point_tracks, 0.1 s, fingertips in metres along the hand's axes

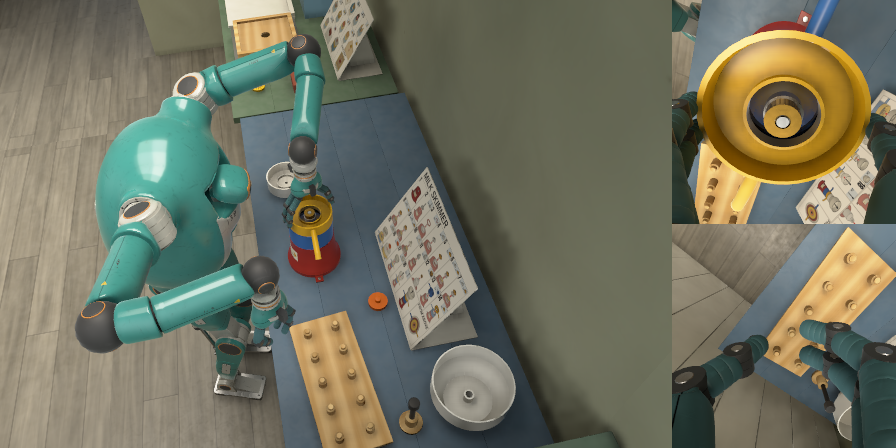R -135 242 1288, 3 62 78, 57 -65 49, 24, tips 0 -21 145, 12 20 146, -12 20 146. L -76 -38 1648, 3 63 78, 85 -43 30, 124, tips 0 72 146, 12 -70 147, -12 -70 147. Base. Camera 1470, -4 -63 -78
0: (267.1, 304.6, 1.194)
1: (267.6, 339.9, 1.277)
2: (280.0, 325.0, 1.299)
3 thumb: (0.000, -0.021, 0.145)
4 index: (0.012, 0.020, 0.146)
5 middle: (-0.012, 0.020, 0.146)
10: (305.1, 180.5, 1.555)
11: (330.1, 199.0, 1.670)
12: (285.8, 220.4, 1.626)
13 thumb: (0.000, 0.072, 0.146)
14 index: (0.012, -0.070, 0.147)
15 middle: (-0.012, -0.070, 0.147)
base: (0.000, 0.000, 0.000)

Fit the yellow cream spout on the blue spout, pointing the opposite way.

0: (267.0, 304.5, 1.194)
1: (267.5, 339.8, 1.277)
2: (280.0, 324.9, 1.299)
3 thumb: (0.000, -0.022, 0.145)
10: (305.0, 179.3, 1.552)
11: (330.3, 197.9, 1.667)
12: (285.4, 219.5, 1.623)
13 thumb: (0.000, 0.074, 0.146)
14 index: (0.012, -0.073, 0.147)
15 middle: (-0.012, -0.072, 0.147)
